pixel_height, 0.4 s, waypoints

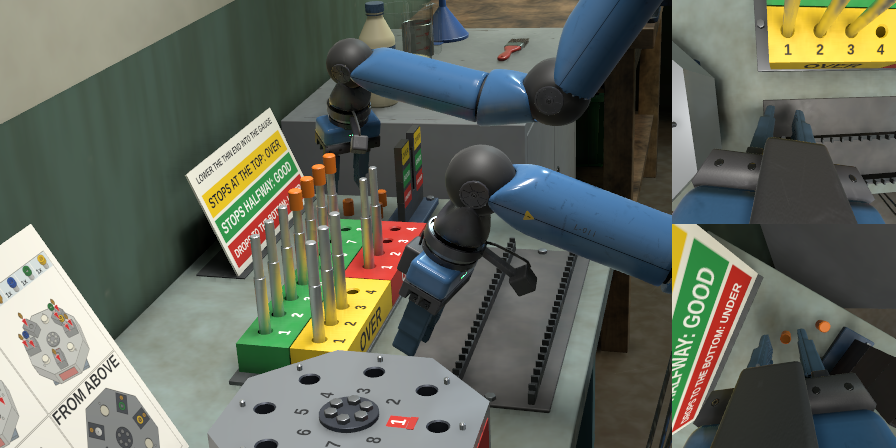R -32 627 1746, -10 95 28, 94 0 35, 38. L 44 618 1170, -35 91 20, 49 0 87, 28. Base. Camera 681, -3 37 93, 100 8 0

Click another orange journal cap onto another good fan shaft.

R348203014499500500500 L413335063 B500500500
